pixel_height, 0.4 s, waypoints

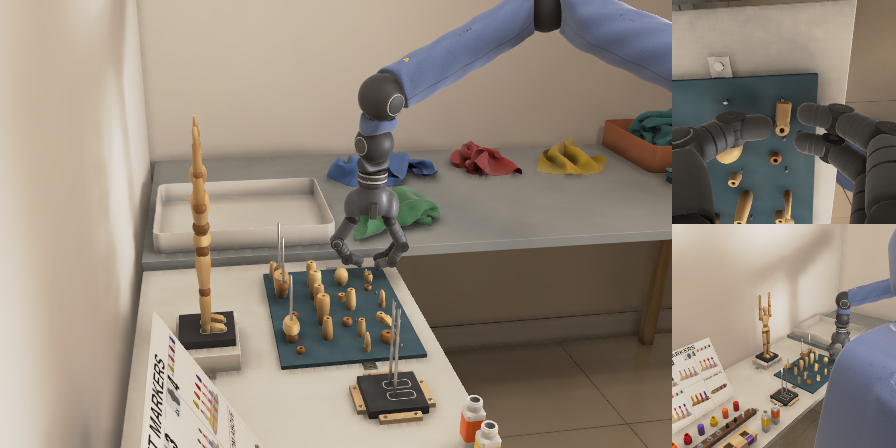R 79 683 1409, -1 100 0, 100 1 6, 21, tips 0 -22 158, 15 21 160, -15 21 160. Camera 709, 1 39 92, 100 -2 0

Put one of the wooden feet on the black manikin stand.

R367275000500498500500t500500500i500500500m500500500
